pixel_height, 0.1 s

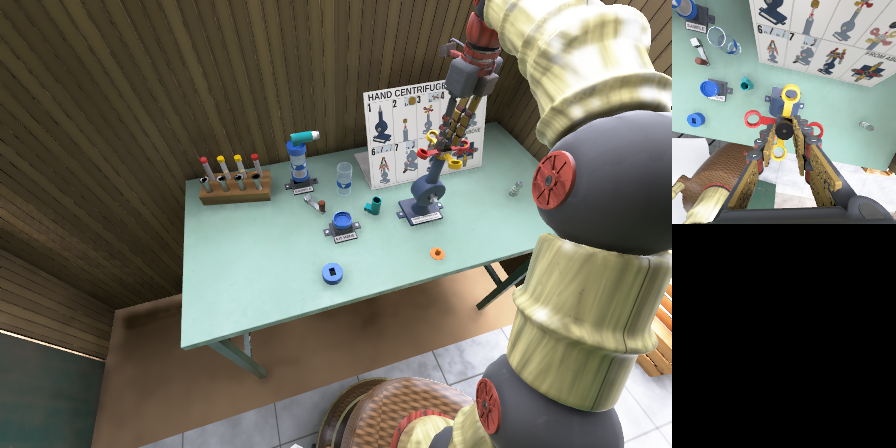R 268 429 564, 0 100 0, 86 1 51, 27. Base. Camera 711, 0 81 59, 100 0 0

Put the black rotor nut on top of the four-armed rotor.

R446137280500542500510
